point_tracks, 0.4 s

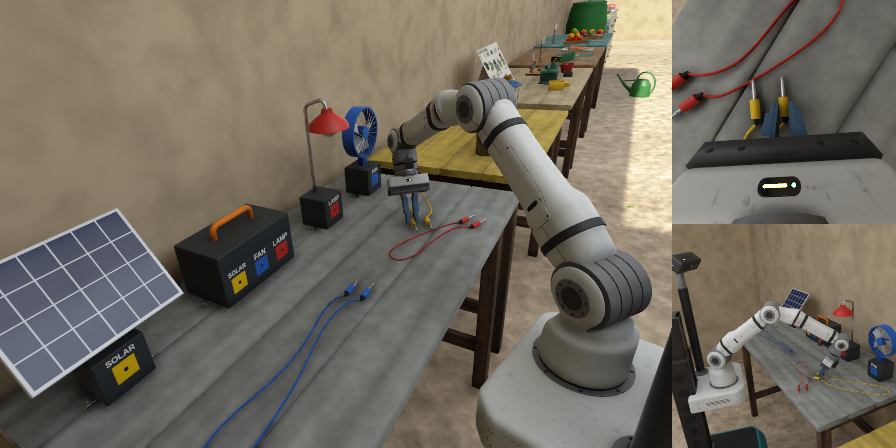R 215 -15 1216, 12 99 -3, -99 12 -3, 13. Base. Camera 581, -8 -88 -46
0: (405.8, 175.6, 1.220)
1: (416.8, 217.0, 1.216)
2: (405.4, 218.4, 1.215)
base: (0.000, 0.000, 0.000)

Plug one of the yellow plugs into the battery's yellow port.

0: (405.6, 167.6, 1.205)
1: (414.4, 209.8, 1.202)
2: (407.2, 210.6, 1.202)
